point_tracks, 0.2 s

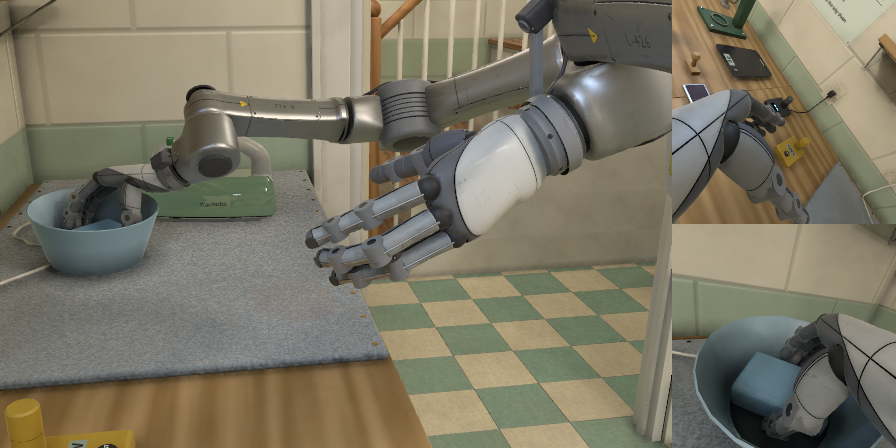R -369 17 1087, -46 88 8, -80 -45 39, 76, tips 11 5 133, 25 97 135, 6 97 135, -12 97 132. L 16 -17 584, -81 20 55, 37 -55 75, 104, tips 9 10 133, 25 -112 135, 6 -113 135, -11 -113 131. Camera 409, 0 -95 -32
0: (127.5, 164.2, 1.077)
1: (114.5, 249.0, 1.068)
2: (72.2, 220.0, 1.105)
3: (0.011, 0.005, 0.133)
4: (0.025, 0.097, 0.135)
5: (0.006, 0.097, 0.135)
6: (-0.012, 0.097, 0.132)
10: (491.4, 166.8, 0.519)
11: (379.1, 164.9, 0.631)
12: (326.2, 245.3, 0.538)
13: (0.009, 0.010, 0.133)
14: (0.025, -0.112, 0.135)
15: (0.006, -0.113, 0.135)
16: (-0.011, -0.113, 0.131)

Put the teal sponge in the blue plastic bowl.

0: (127.7, 164.1, 1.077)
1: (114.6, 248.8, 1.068)
2: (72.5, 219.9, 1.105)
3: (0.012, 0.005, 0.133)
10: (491.4, 167.0, 0.519)
11: (379.1, 164.9, 0.631)
12: (326.2, 245.3, 0.538)
